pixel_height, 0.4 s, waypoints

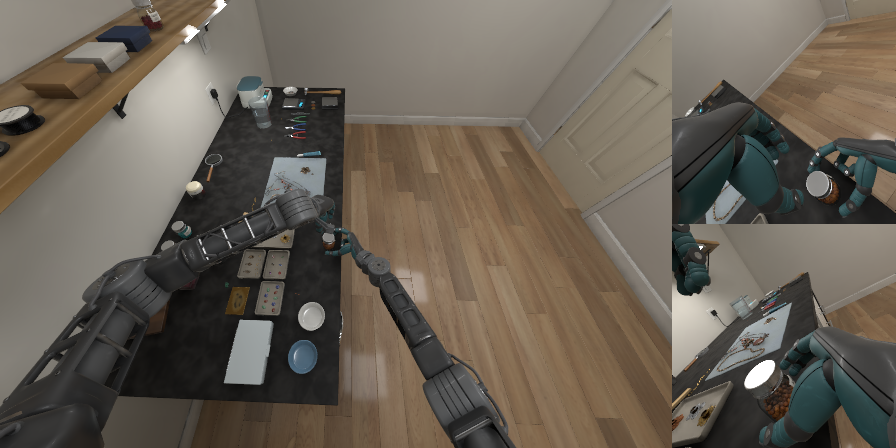R -18 744 406, -89 42 21, 22 -1 98, 72, tips 15 3 124, 24 90 125, 7 90 125, -10 41 63. L -35 592 394, 0 100 1, -38 1 -93, 48, tips 15 -15 124, 21 -78 126, 4 -79 125, -12 -79 121. Base. Head 13 57. Camera 771, 0 84 55, 100 0 0

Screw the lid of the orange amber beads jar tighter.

R339240048500500500498t500501501i500499500m500500500r500499503 L324222178t500500500i500500500m500501500r500500500 B500500500
